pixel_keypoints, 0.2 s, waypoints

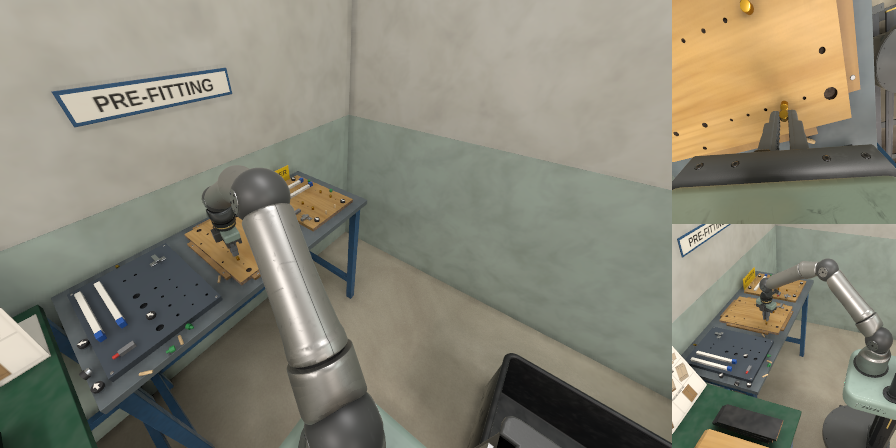R -353 93 879, -4 75 67, 60 55 -58, 10. Base. Camera 673, 0 -77 -63

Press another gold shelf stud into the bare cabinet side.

R386495526402523536405528543 B500500500
